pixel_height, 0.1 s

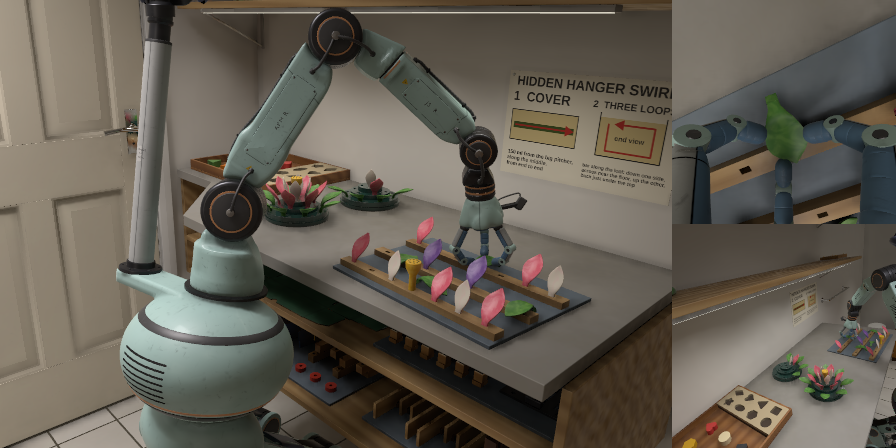R 323 472 1170, 16 99 5, -28 10 -96, 39, tips 0 -27 132, 25 15 132, -23 13 132. Base. Camera 499, 1 32 95, 100 -2 0

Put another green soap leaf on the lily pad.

R483258034500500500485t500502499i497497498m503499498 B500500500
